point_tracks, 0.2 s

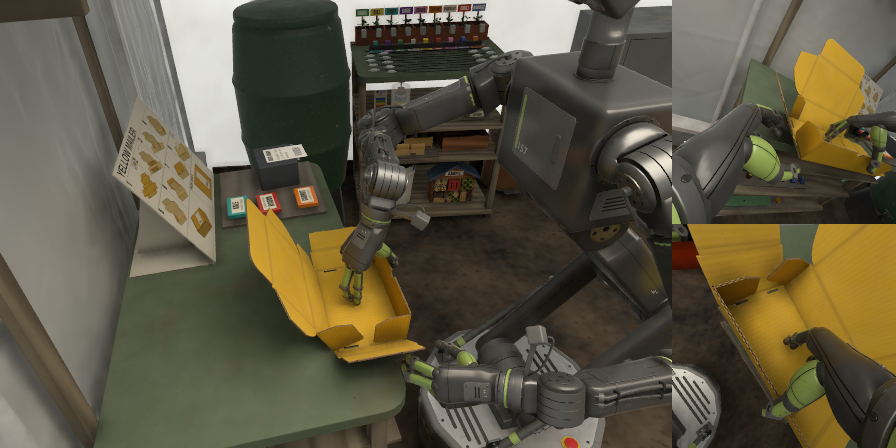R 80 117 1000, 27 65 71, -74 61 -27, 96, tips 16 -8 123, 24 106 124, 6 107 125, -10 40 66, -21 39 60. L 157 224 843, -40 -22 89, 91 -22 35, 50, tips 15 -15 125, 24 -79 125, 6 -80 125, -10 -40 66, -21 -39 60. Base. Camera 1504, -3 -81 -59
0: (359.8, 243.4, 0.915)
1: (393.3, 261.4, 1.016)
2: (353.1, 297.3, 0.984)
3: (0.016, -0.008, 0.123)
4: (0.024, 0.106, 0.124)
5: (0.006, 0.107, 0.125)
6: (-0.010, 0.040, 0.066)
7: (-0.021, 0.039, 0.060)
10: (468.7, 386.6, 0.736)
11: (441.2, 344.5, 0.855)
12: (407.4, 356.9, 0.831)
13: (0.015, -0.015, 0.125)
14: (0.024, -0.079, 0.125)
15: (0.006, -0.080, 0.125)
16: (-0.010, -0.040, 0.066)
17: (-0.021, -0.039, 0.060)
base: (0.000, 0.000, 0.000)

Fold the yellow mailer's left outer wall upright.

0: (359.4, 247.2, 0.920)
1: (393.9, 263.0, 1.021)
2: (354.7, 299.9, 0.991)
3: (0.015, -0.007, 0.123)
4: (0.023, 0.107, 0.124)
5: (0.008, 0.114, 0.124)
6: (-0.010, 0.040, 0.067)
7: (-0.021, 0.039, 0.059)
10: (465.8, 371.0, 0.719)
11: (440.1, 337.3, 0.842)
12: (404.9, 346.3, 0.817)
14: (0.025, -0.081, 0.125)
15: (0.006, -0.079, 0.125)
17: (-0.021, -0.038, 0.060)
